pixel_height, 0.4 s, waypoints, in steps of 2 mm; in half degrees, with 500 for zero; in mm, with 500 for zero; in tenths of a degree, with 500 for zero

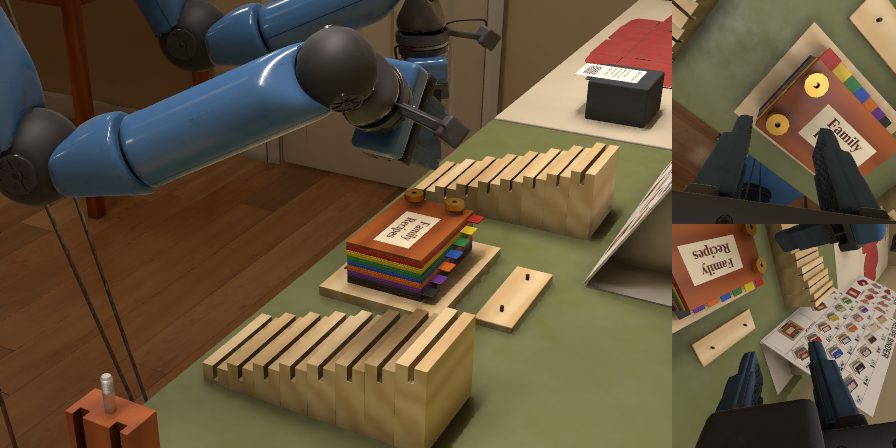R 100 408 1043, 46 58 68, 32 -82 48, 40. L 116 497 1254, 6 100 -4, 5 -5 -100, 50. Base. Camera 1476, 0 44 90, 100 1 0

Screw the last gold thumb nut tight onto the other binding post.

R429138534 L438123503495489494500 B500500500
